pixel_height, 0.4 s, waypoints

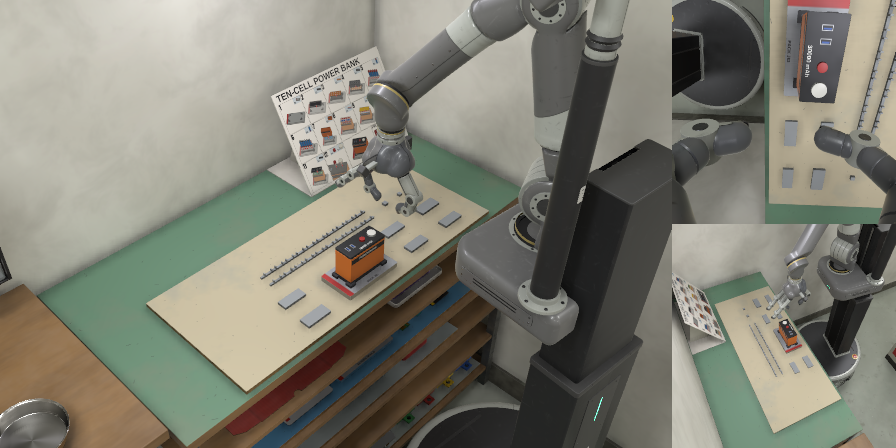R 115 1044 1350, 1 100 -1, -70 1 71, 49, tips 0 -38 159, 30 125 157, 0 35 162, -30 124 157. Base. Camera 1278, 0 63 77, 100 0 0

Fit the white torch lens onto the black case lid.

done
